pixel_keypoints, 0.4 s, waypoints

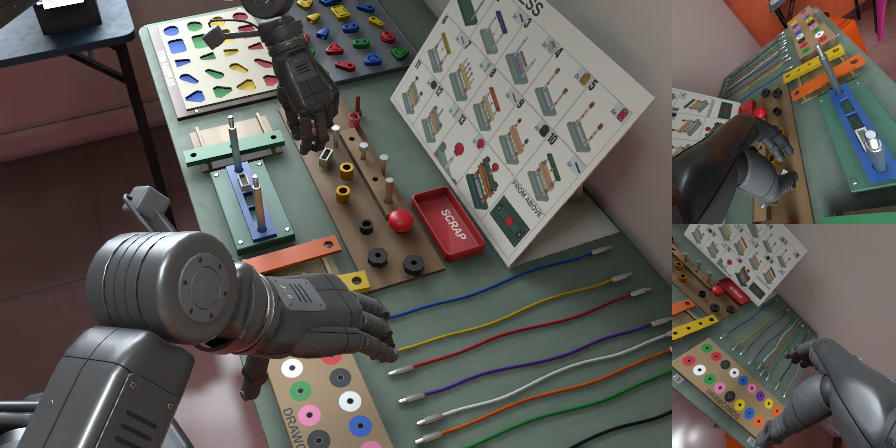R -23 120 616, 1 67 74, 86 -38 33, 96, tips 15 -12 123, 21 106 124, 4 106 125, -13 107 122, -28 104 102. L -52 -133 1077, 1 67 74, -55 -61 57, 19, tips 15 -30 124, 24 -64 126, 6 -64 125, -10 -40 66, -21 -39 60. Camera 784, -1 -67 -74

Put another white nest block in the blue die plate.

R467576500 L480278518472365513496378521t499500500i500500500m500500500r500500500l500500500
